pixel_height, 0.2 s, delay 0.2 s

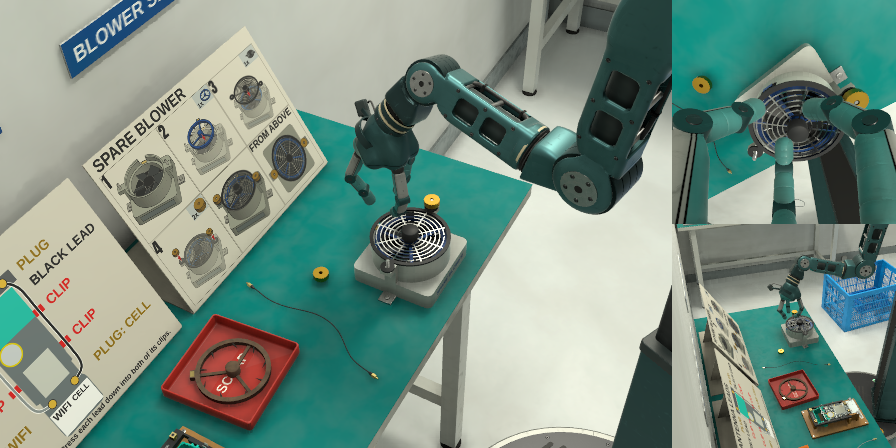R 19 948 1012, 0 100 0, 99 0 -14, 39, tips 0 -28 153, 24 14 152, -24 14 152. Camera 1076, -5 70 71, 100 7 0

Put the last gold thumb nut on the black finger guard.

R353210123501476500501t500501500i500500500m500500500
